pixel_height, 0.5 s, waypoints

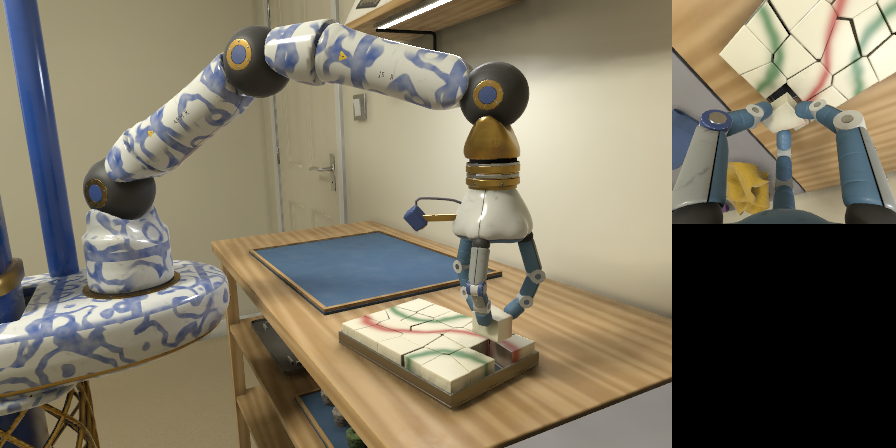R 180 221 547, 1 100 0, 57 0 82, 30, tips 0 -23 146, 20 11 146, -20 12 146. Base. Camera 310, -1 19 98, 100 4 0

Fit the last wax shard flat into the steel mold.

R491320071498496499485t500506497i493496497m508495497
